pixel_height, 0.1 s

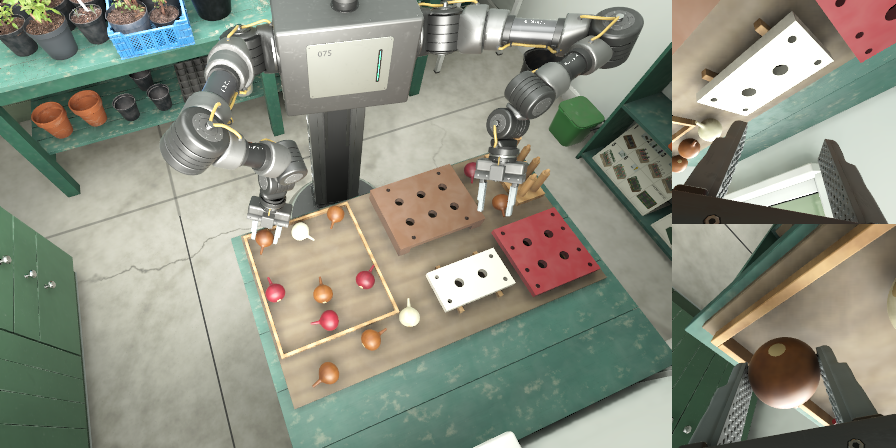R -202 1014 512, -25 92 -31, 97 22 -13, 51. L 398 872 519, -3 71 -70, 83 -37 -42, 58. Base. Camera 1068, 0 88 48, 100 0 0

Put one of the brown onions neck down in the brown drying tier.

R270228089507502495492 L494207196 B500500500
